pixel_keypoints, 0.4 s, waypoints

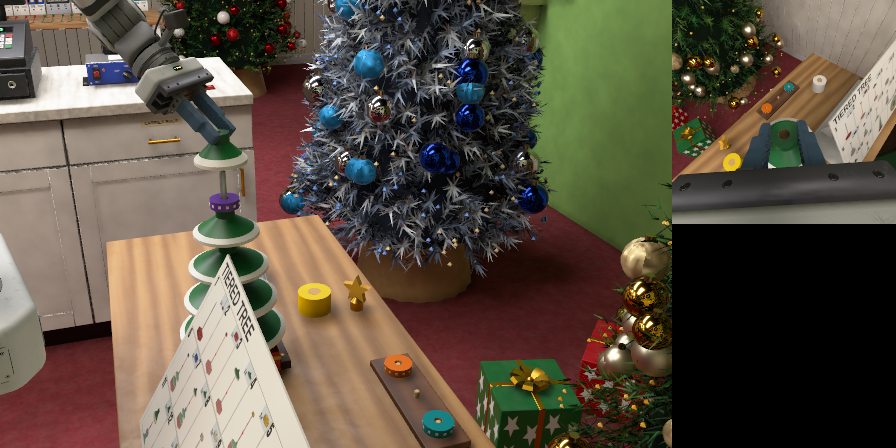R -173 -137 1022, 68 73 -4, -45 37 -81, 28. Camera 1429, 0 -91 -41

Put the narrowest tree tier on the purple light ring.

R332313516388396505381401527
